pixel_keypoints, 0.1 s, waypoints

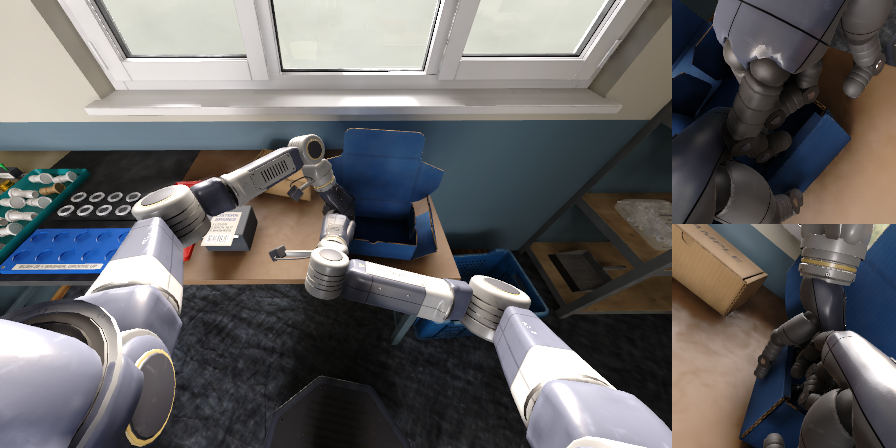R -10 36 642, 3 30 95, 13 -95 30, 35, tips 15 13 109, 15 83 109, 6 44 74, -10 40 66, -21 39 59. L -2 6 705, -14 59 80, -91 -40 13, 11, tips 15 -33 124, 23 -60 124, 6 -59 123, -10 -44 56, -22 -42 51. Base. Head 10 50. Camera 576, 0 -64 -76

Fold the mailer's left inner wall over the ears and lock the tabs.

R493496508494531508497505504t500500500i501489506m500500500r500500500l500501499 L505460506495499505501504506t500493498i500501500m500501500r500501500l500500500 B500500500 E500500
